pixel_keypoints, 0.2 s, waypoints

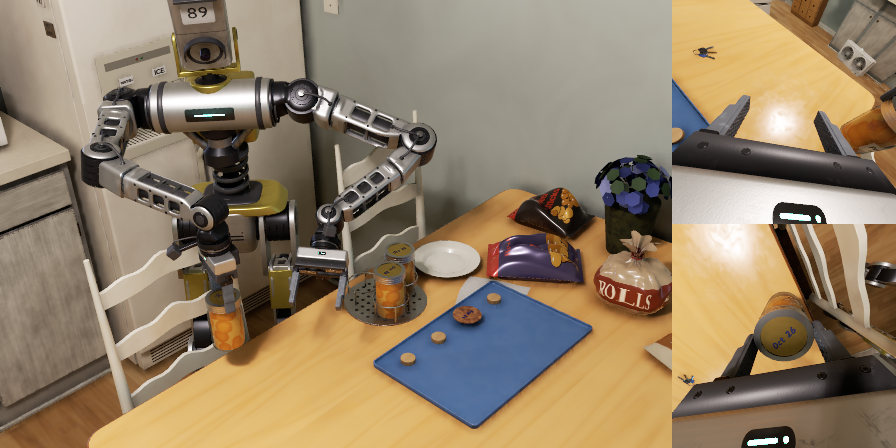R -243 157 1678, 6 87 49, -46 -42 78, 75. L -44 168 1684, -15 85 -50, -99 -8 15, 90. Base. Camera 1148, -6 -87 -50

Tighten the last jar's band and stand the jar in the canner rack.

R377518499399599506372580492 L501530481473605480525607487 B500500500
